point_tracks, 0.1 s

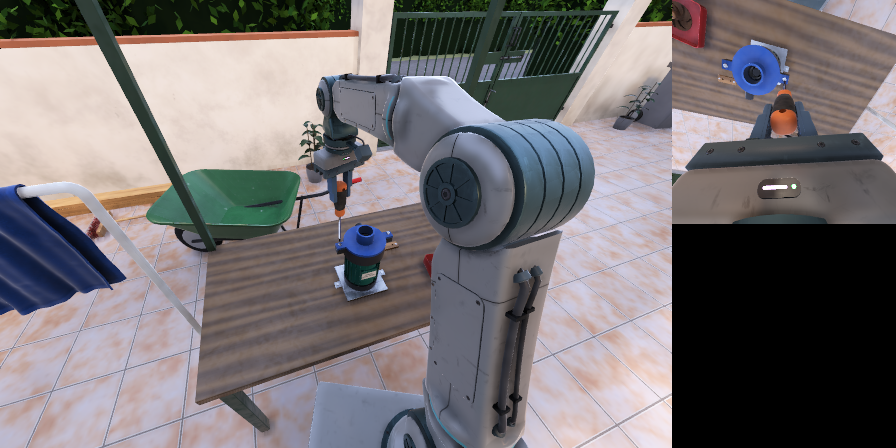R 10 -75 610, 2 74 67, -81 41 -43, 31. Base. Head 7 42. Camera 751, 0 -74 -67
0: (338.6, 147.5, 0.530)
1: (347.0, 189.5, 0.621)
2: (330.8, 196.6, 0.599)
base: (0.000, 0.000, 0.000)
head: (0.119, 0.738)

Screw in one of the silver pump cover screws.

0: (337.8, 148.2, 0.528)
1: (340.1, 191.1, 0.616)
2: (337.1, 195.5, 0.603)
head: (0.116, 0.738)
